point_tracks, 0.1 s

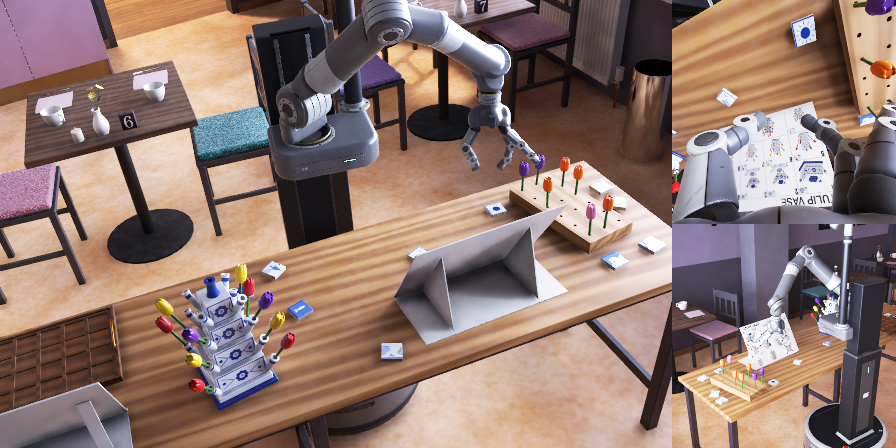R 428 -172 1913, 8 90 42, 99 -4 -10, 46, tips 0 -36 175, 30 123 158, 0 34 178, -30 124 157. Base. Camera 1296, -10 -79 -60
0: (488.2, 120.6, 1.863)
1: (475.5, 162.4, 1.917)
2: (499.4, 161.3, 1.910)
3: (0.000, -0.036, 0.175)
4: (0.030, 0.123, 0.158)
5: (0.000, 0.034, 0.178)
6: (-0.030, 0.124, 0.157)
base: (0.000, 0.000, 0.000)

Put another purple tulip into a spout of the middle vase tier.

0: (500.7, 116.9, 1.896)
1: (488.3, 158.3, 1.949)
2: (511.9, 156.8, 1.943)
4: (0.030, 0.125, 0.157)
5: (0.000, 0.033, 0.178)
